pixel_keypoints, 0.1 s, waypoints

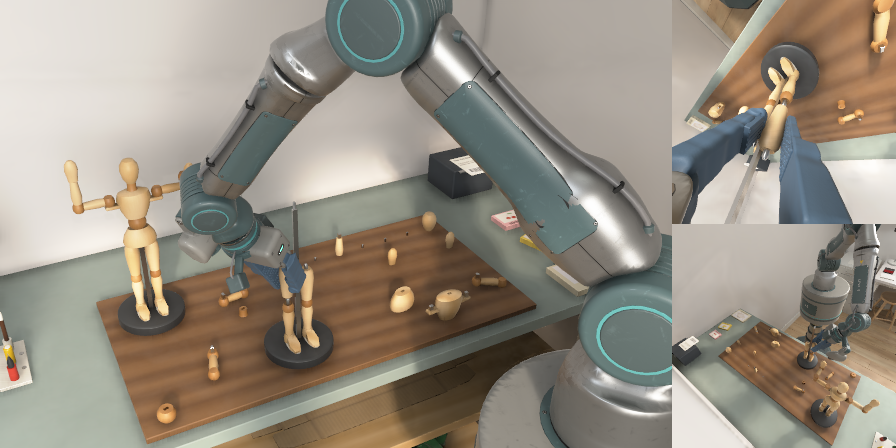R -90 88 1185, 33 49 80, -87 -18 47, 23. Camera 844, 0 -86 -51

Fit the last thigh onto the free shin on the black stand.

R412530503454585504435578502
